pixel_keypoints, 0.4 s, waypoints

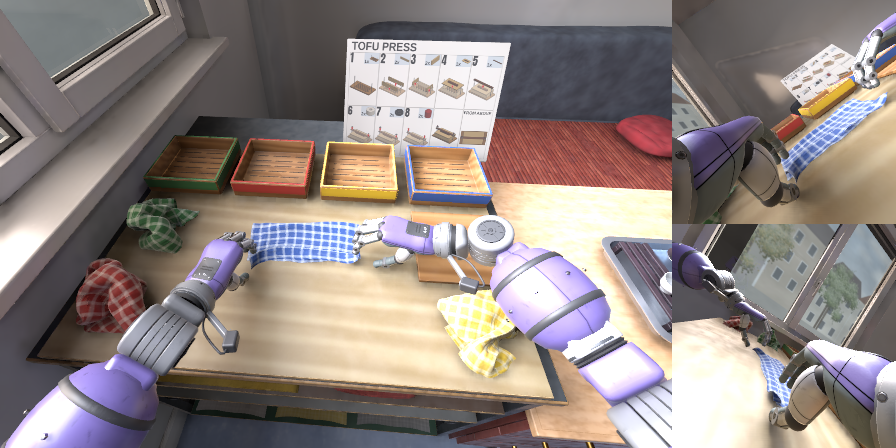R 67 65 594, -54 45 71, -78 -59 -22, 38, tips 15 21 124, 21 74 125, 4 74 125, -13 74 122. L -179 78 583, 10 15 98, -16 98 -13, 38, tips 15 -21 124, 21 -74 125, 4 -74 125, -13 -75 122. Base. Head 0 50. Camera 539, 0 -64 -77

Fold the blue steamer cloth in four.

R571451353557525383528496418t500498500m500500500r500500500 L357488400383556384397509420t500502500i500500500m500500500r500500500 B500500500 E500500
